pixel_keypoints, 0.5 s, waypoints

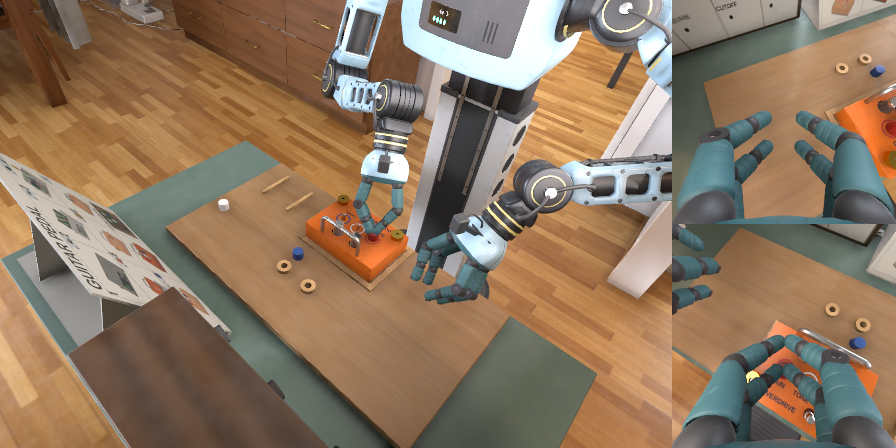R 71 1 781, -17 97 17, -97 -19 12, 0, tips 18 -6 132, 19 8 132, -19 6 132, -19 -9 131. L 153 98 684, -63 69 35, -38 -67 64, 24, tips 19 20 131, 19 -21 131, -19 -20 131, -19 20 131. Base. Camera 665, 5 -71 -71

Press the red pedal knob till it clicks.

R549411512t500504498i500493497m500494498r500504498 Li500500500m500500500r500500500 B500500500
